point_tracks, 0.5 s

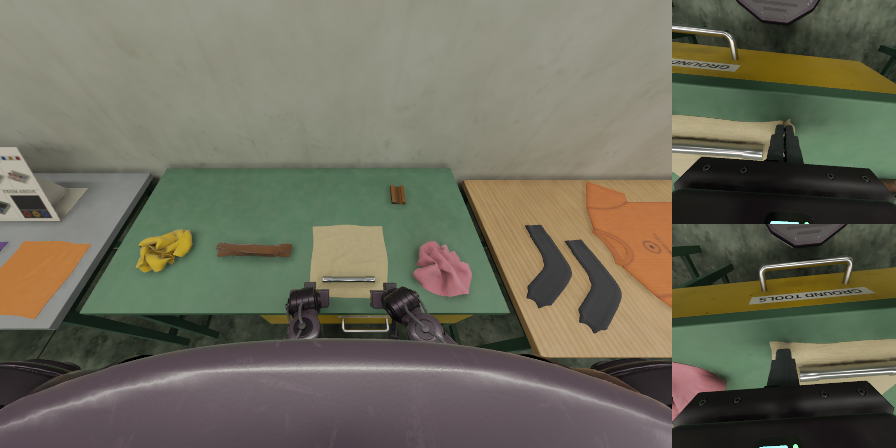R 156 235 736, 0 21 98, -100 0 0, 0. L -76 235 743, 0 21 98, -100 0 0, 1. Base. Head 0 56. Camera 1643, 0 -56 -83
0: (391.5, 298.9, 0.618)
1: (385.4, 294.4, 0.736)
2: (379.3, 294.4, 0.736)
10: (308.1, 298.0, 0.625)
11: (309.0, 293.8, 0.742)
12: (315.4, 293.8, 0.743)
base: (0.000, 0.000, 0.000)
head: (-0.002, 0.978)

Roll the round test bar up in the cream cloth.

0: (388.1, 298.0, 0.618)
1: (388.0, 293.6, 0.736)
2: (370.9, 293.7, 0.736)
10: (308.7, 298.2, 0.626)
11: (309.7, 294.0, 0.744)
12: (315.9, 294.0, 0.744)
